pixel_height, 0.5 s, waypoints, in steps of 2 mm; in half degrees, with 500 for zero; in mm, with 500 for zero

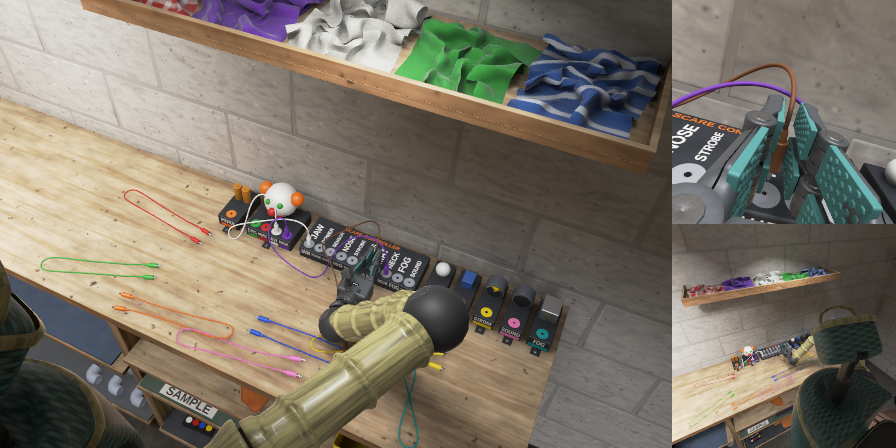R 95 1305 1039, 43 0 90, 90 0 -43, 11. Camera 2249, 0 75 66, 100 0 0

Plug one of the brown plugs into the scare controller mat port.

R373257472499500500489
